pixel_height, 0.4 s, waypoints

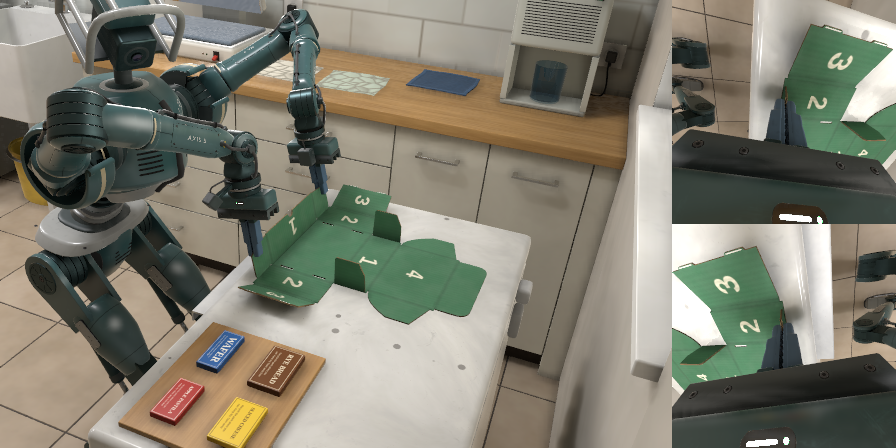R -123 687 1079, 17 98 -14, -91 21 36, 2. L 2 688 1359, 23 97 -4, 87 -22 -43, 2. Base. Camera 748, 3 50 87, 100 -5 0

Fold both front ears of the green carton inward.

R264249061490450505498 L327190060511550496498 B499500500
